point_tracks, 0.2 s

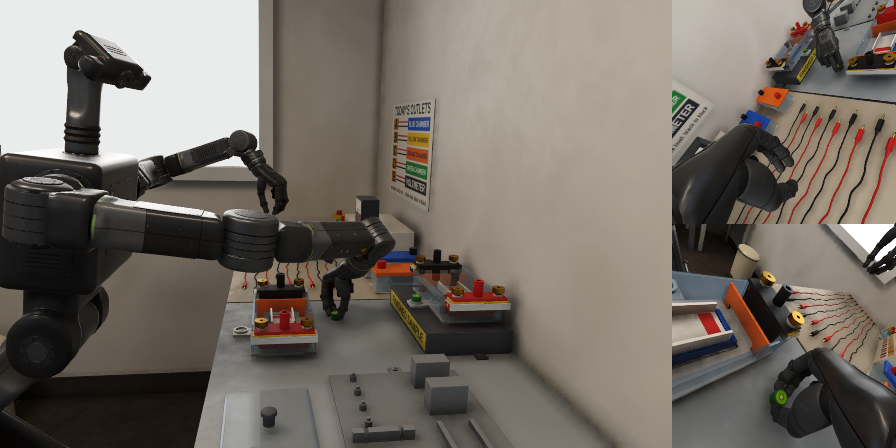R 0 205 1158, -3 98 20, -60 -17 78, 14, tips 15 32 123, 24 61 125, 6 61 125, -10 40 62, -21 39 56. L -194 -43 1491, -2 98 20, -92 -10 37, 16, tips 15 -31 125, 24 -62 126, 6 -62 125, -10 -41 66, -21 -39 59. Base. Camera 442, 3 -98 -19
0: (336.6, 261.3, 1.135)
1: (339.6, 313.4, 1.145)
2: (330.8, 308.9, 1.172)
3: (0.015, 0.032, 0.123)
4: (0.024, 0.061, 0.125)
5: (0.006, 0.061, 0.125)
6: (-0.010, 0.040, 0.062)
7: (-0.021, 0.039, 0.056)
10: (270.1, 168.4, 1.467)
11: (265.0, 208.0, 1.497)
12: (275.4, 209.1, 1.484)
13: (0.015, -0.031, 0.125)
14: (0.024, -0.062, 0.126)
15: (0.006, -0.062, 0.125)
16: (-0.010, -0.041, 0.066)
17: (-0.021, -0.039, 0.059)
base: (0.000, 0.000, 0.000)

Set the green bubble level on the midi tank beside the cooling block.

0: (336.5, 257.4, 1.133)
1: (337.7, 308.7, 1.148)
2: (332.5, 306.1, 1.164)
3: (0.017, 0.045, 0.119)
4: (0.022, 0.054, 0.123)
5: (0.006, 0.054, 0.122)
6: (-0.010, 0.040, 0.060)
7: (-0.021, 0.040, 0.055)
10: (270.0, 168.4, 1.467)
11: (265.0, 208.0, 1.497)
12: (275.4, 209.1, 1.484)
13: (0.015, -0.032, 0.125)
14: (0.024, -0.061, 0.126)
